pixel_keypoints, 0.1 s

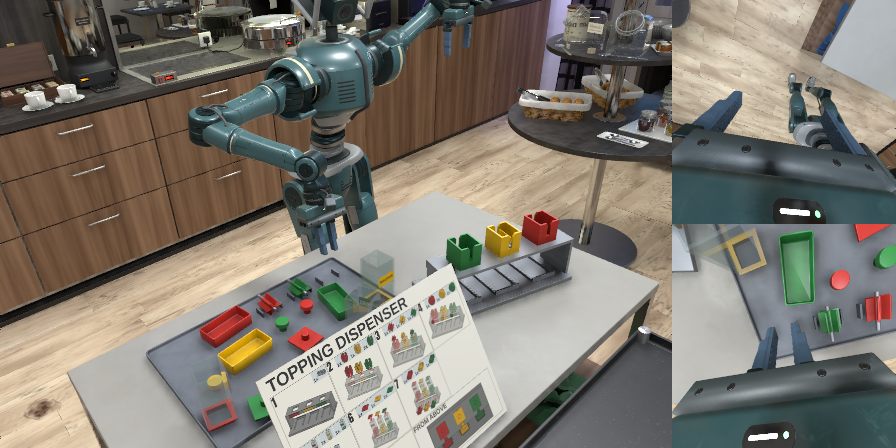R -18 58 1324, 19 93 33, -81 34 -49, 20. L 386 -562 1719, 6 86 50, -64 42 -64, 110. Base. Camera 831, -6 -86 -50

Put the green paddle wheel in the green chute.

R459472502475535504462544504 L621177500 B500500500
